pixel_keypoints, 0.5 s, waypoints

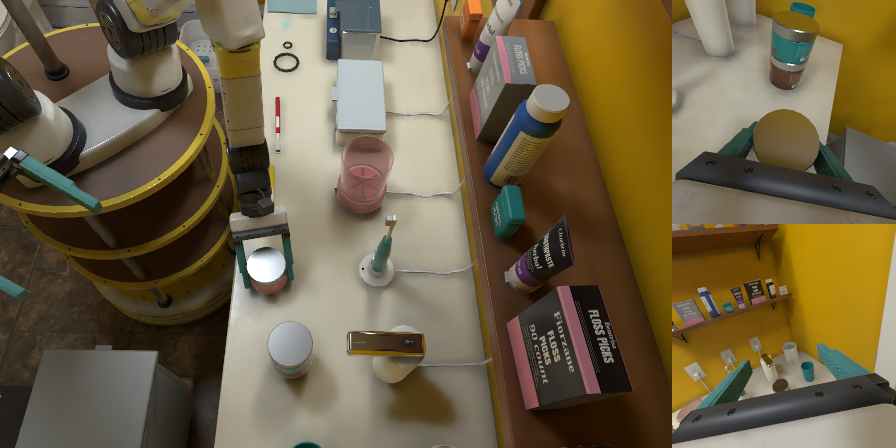R -320 23 523, 86 51 7, -44 79 -42, 110. L -140 111 960, 11 94 31, -98 16 -14, 79. Camera 939, 5 -46 -88

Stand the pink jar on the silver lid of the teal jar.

R133448500257464500178602500 L421484464409574466453562466
